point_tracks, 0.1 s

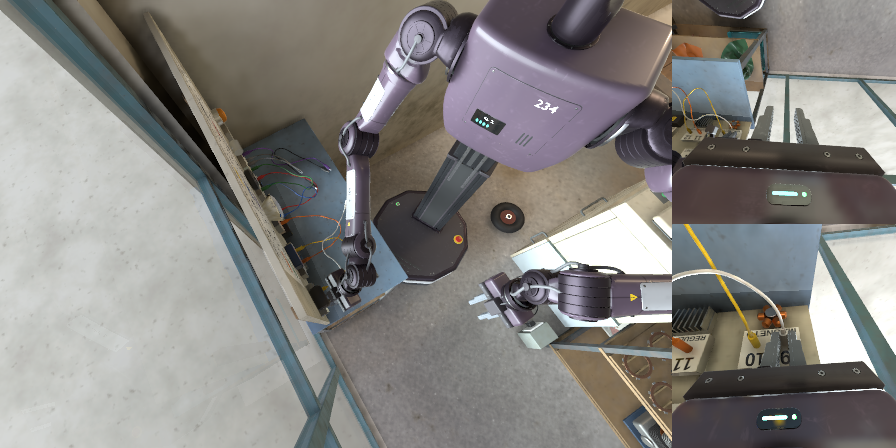R -18 240 994, -40 51 76, 50 82 -29, 11. L 362 212 801, -22 43 87, 46 84 -30, 30. Base. Camera 1125, -4 -32 -95
0: (345.6, 285.7, 0.903)
1: (326.9, 295.2, 0.999)
2: (331.9, 304.0, 0.990)
10: (512.2, 296.2, 0.697)
11: (484.3, 316.2, 0.794)
12: (472.6, 298.2, 0.809)
base: (0.000, 0.000, 0.000)

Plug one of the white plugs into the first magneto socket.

0: (342.7, 289.1, 0.897)
1: (325.6, 298.3, 0.995)
2: (328.4, 304.2, 0.989)
10: (511.5, 296.6, 0.697)
11: (483.8, 316.6, 0.794)
12: (472.1, 298.5, 0.809)
